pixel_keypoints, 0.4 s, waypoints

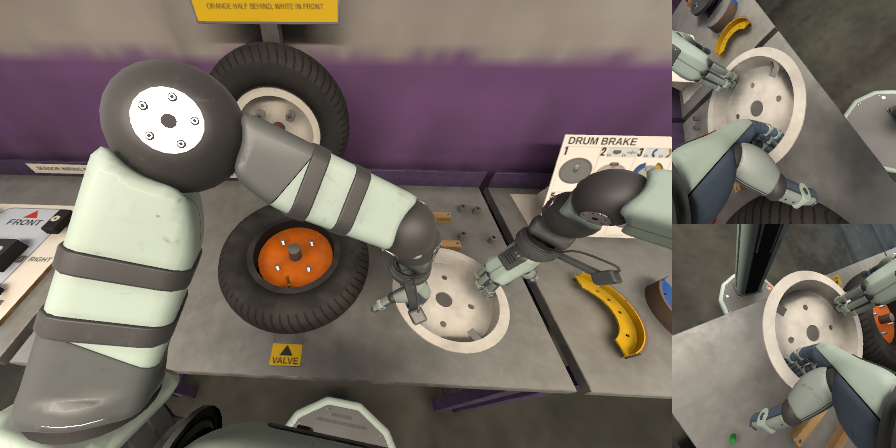R 356 126 518, 49 52 70, -86 41 30, 70, tips 13 -2 104, 18 81 105, 3 80 105, -10 81 102. L 111 161 488, -45 67 59, -85 -13 -50, 71, tips 13 2 105, 18 -81 105, 3 -81 105, -10 -81 102. Base. Camera 637, 0 -65 -76

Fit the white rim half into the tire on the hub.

R644521455674561445633575454t500500500i499484501m500488500r500488500 L557527483502577500534584479t500500500i499515502m500514500r500513501
